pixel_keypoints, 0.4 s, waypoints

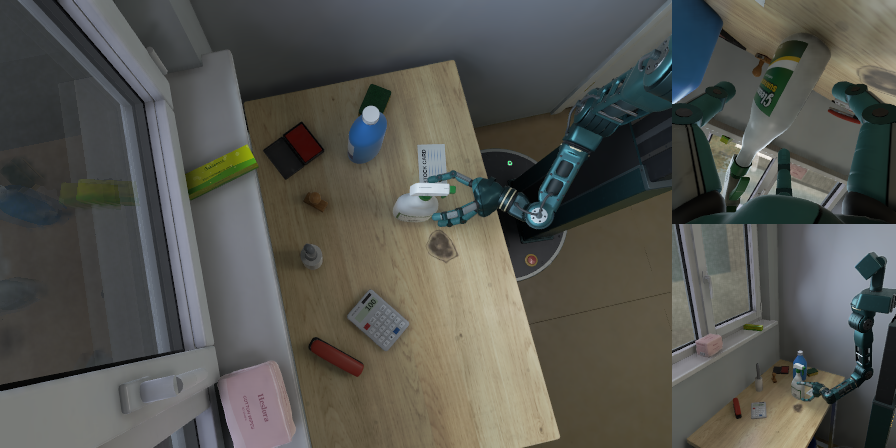R 259 -45 1328, -94 19 27, 15 97 -18, 122, tips 0 -70 152, 60 35 153, -60 35 152. Camera 1392, 1 -18 -98

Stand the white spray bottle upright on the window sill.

R632463507579435509590519507t500500500i500500499m500500499
